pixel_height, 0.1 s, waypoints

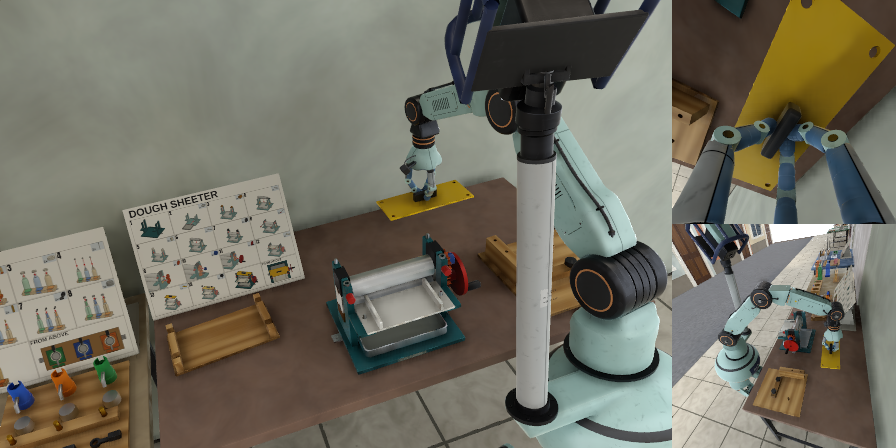R 171 810 1292, 0 100 -1, -33 1 94, 9, tips 0 -18 147, 6 8 144, -5 8 144. Base. Camera 978, -5 57 82, 100 10 0

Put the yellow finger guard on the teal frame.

R414194188501497501508t500533480i487477485m511476485 B499500500
